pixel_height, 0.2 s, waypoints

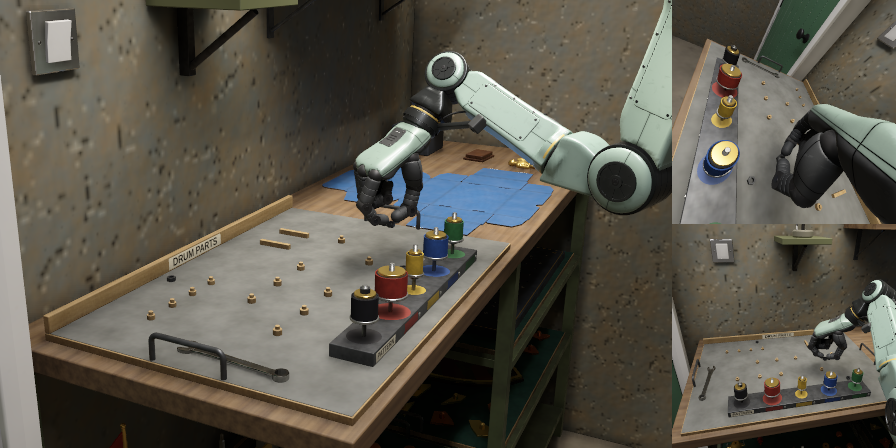R 90 422 1290, 0 100 1, -88 0 -48, 0, tips 23 42 129, 25 68 131, 8 53 79, -13 50 71. Base. Camera 514, 0 31 95, 100 -1 0

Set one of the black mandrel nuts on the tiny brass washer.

R404229112499499500501t501504498i500497498m500500499r500500499 B500500500
